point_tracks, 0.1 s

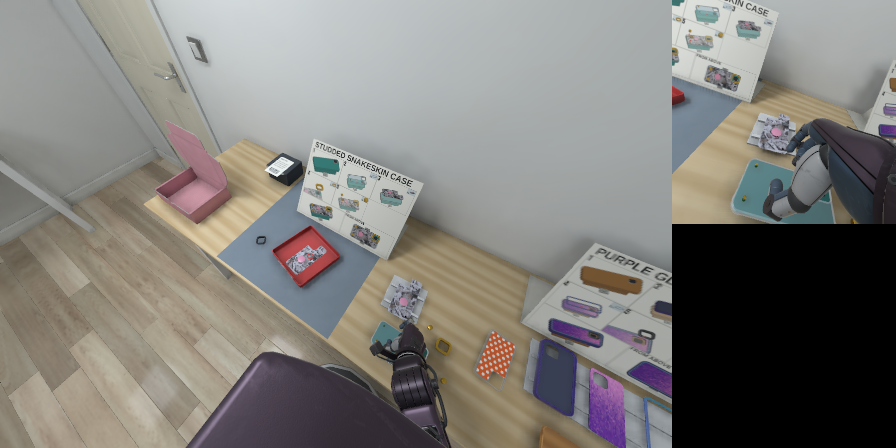R 153 290 625, -25 34 90, 71 -57 41, 24, tips 14 14 91, 13 65 92, 6 37 63, -8 34 55, -18 33 50. Base. Camera 771, 0 -60 -80
0: (419.5, 337.4, 0.516)
1: (388.0, 339.7, 0.616)
2: (398.3, 326.8, 0.634)
3: (0.014, 0.014, 0.091)
4: (0.013, 0.065, 0.092)
5: (0.006, 0.037, 0.063)
6: (-0.008, 0.034, 0.055)
7: (-0.018, 0.033, 0.050)
base: (0.000, 0.000, 0.000)

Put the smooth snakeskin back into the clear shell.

0: (422.3, 329.0, 0.526)
1: (390.9, 335.5, 0.622)
2: (398.8, 321.1, 0.642)
4: (0.014, 0.065, 0.092)
